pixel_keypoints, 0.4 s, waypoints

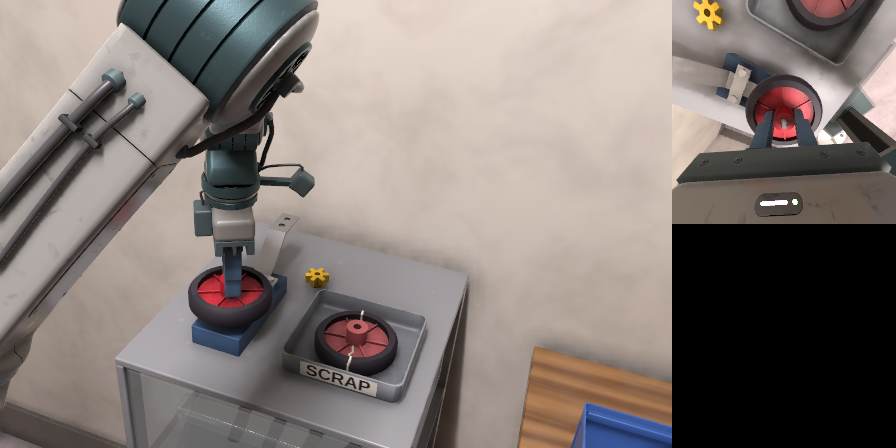R -136 73 861, -7 86 50, 21 51 -83, 27. Camera 1475, 7 -86 -51

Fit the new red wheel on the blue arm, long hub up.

R395464502394572497397596507
